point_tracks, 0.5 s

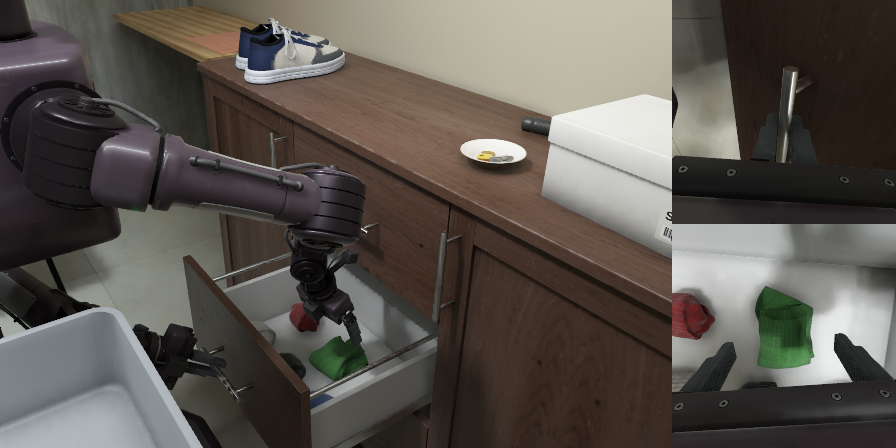R 1 215 1239, 25 71 66, 70 34 -63, 105. L -234 281 1164, 79 34 52, 46 -88 -12, 12. Base. Camera 1256, 0 -88 -48
0: (320.4, 289.5, 1.159)
1: (315.3, 312.7, 1.278)
2: (357.1, 339.7, 1.200)
10: (158.4, 352.4, 1.102)
11: (219.4, 359.5, 1.162)
12: (212.4, 373.2, 1.166)
base: (0.000, 0.000, 0.000)

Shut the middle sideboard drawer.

0: (314.6, 253.3, 1.078)
1: (309.6, 281.8, 1.197)
2: (354.1, 308.6, 1.119)
10: (155.1, 354.3, 1.100)
11: (214.8, 364.7, 1.161)
12: (210.2, 373.3, 1.163)
